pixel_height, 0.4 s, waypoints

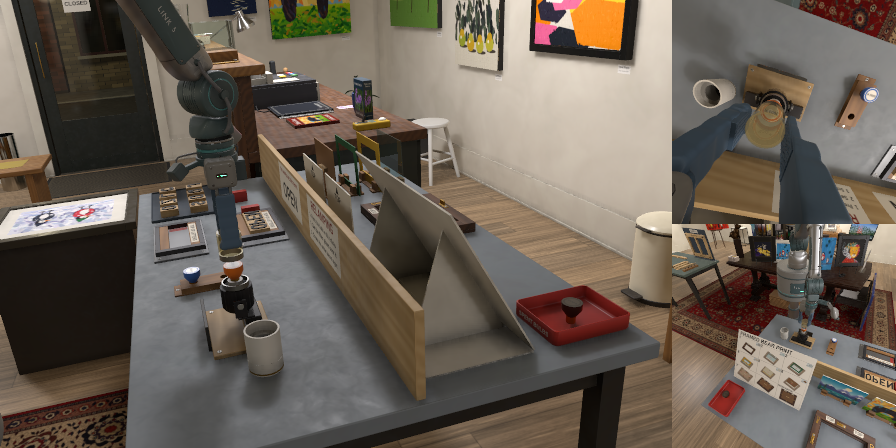R -219 376 965, 0 100 0, -28 0 96, 41. Base. Camera 559, -3 36 93, 100 7 0

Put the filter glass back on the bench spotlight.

R228236177500500499492
